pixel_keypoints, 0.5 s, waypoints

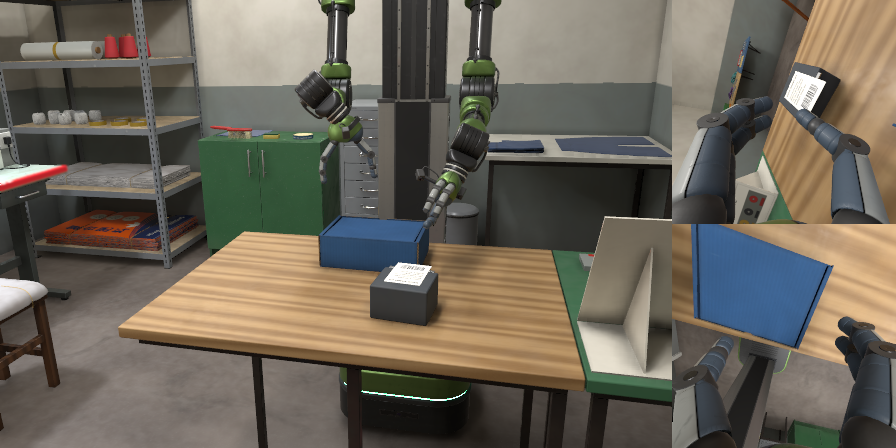R 33 -128 1502, 8 97 21, -99 10 -8, 115, tips 0 -67 146, 12 66 146, -12 66 147. L 213 -17 1301, -46 60 -66, -11 69 71, 26, tips 0 22 146, 12 -21 147, -12 -21 147. Base. Camera 1344, -2 -95 -30

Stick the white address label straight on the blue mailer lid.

R473337478510399460459413499t500500500i500500500 L599443476585501468584479474t500500500i500500500m500500500 B500500500
